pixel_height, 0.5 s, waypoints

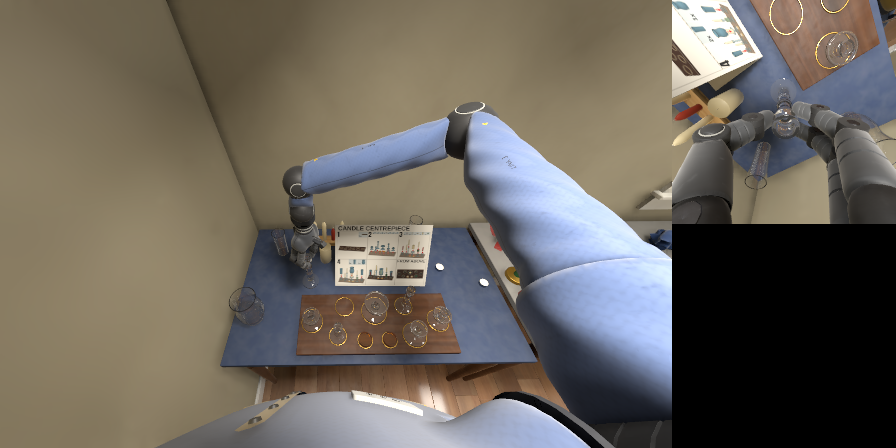R -111 731 492, -3 100 2, -59 0 -81, 21, tips 0 -23 175, 15 20 178, -15 22 178. Base. Camera 976, 0 74 68, 100 0 0

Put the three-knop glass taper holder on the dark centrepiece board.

R327268253502500504485t500522491i500483493m500482494
